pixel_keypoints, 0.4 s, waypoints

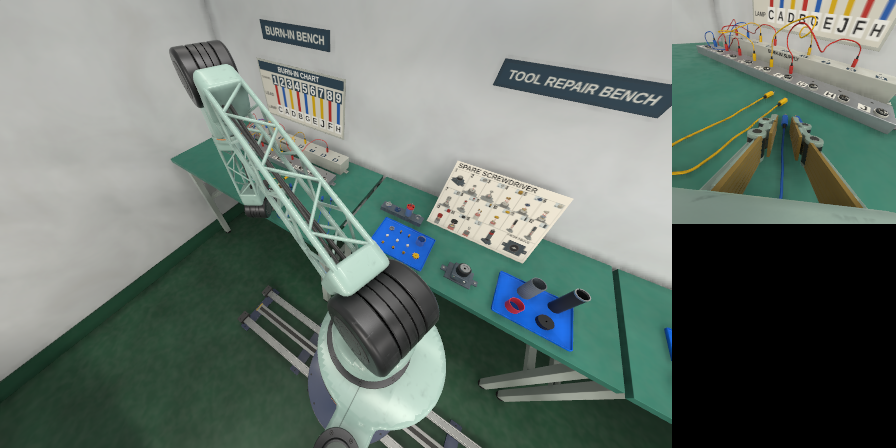R -291 -199 1218, 7 -39 92, 100 6 -5, 26. Base. Camera 1648, 0 -63 -78

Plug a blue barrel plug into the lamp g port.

R440450509442441508450441508 B500500500
